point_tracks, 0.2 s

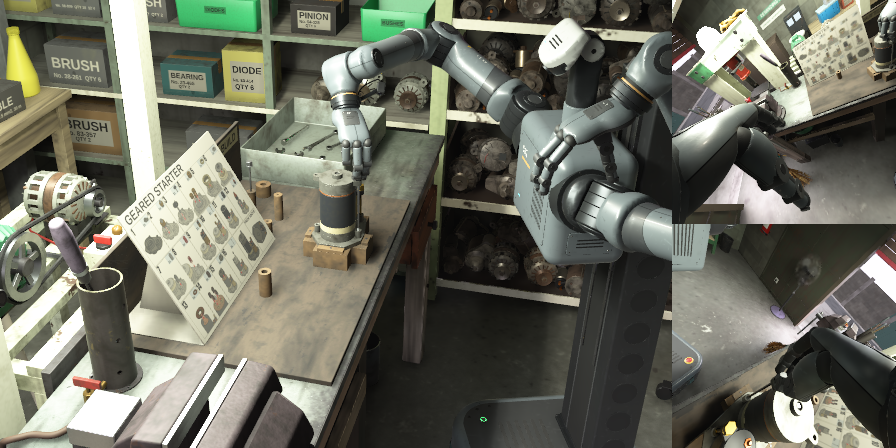R 50 -114 1861, 1 90 44, 19 43 -88, 5, tips 17 37 124, 25 58 124, 6 58 124, -14 43 56. L 374 -74 1335, 1 87 49, 100 -5 7, 96, tips 17 13 122, 29 -106 123, 6 -107 125, -18 -107 121. Base. Camera 1848, -1 -87 -49
0: (358.3, 118.0, 1.808)
1: (356.8, 168.4, 1.872)
2: (359.2, 172.7, 1.850)
3: (0.017, 0.037, 0.124)
4: (0.025, 0.058, 0.124)
5: (0.006, 0.058, 0.124)
6: (-0.014, 0.043, 0.056)
10: (584.6, 103.5, 1.277)
11: (610.7, 174.2, 1.339)
12: (538.0, 177.6, 1.331)
13: (0.017, 0.013, 0.122)
14: (0.029, -0.106, 0.123)
15: (0.006, -0.107, 0.125)
16: (-0.018, -0.107, 0.121)
base: (0.000, 0.000, 0.000)

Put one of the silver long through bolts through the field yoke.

0: (359.3, 118.1, 1.805)
1: (358.5, 168.5, 1.868)
2: (358.2, 172.2, 1.851)
3: (0.018, 0.051, 0.119)
4: (0.024, 0.051, 0.122)
5: (0.006, 0.050, 0.120)
6: (-0.013, 0.043, 0.056)
10: (584.5, 103.5, 1.277)
11: (610.6, 174.1, 1.339)
12: (537.9, 177.6, 1.331)
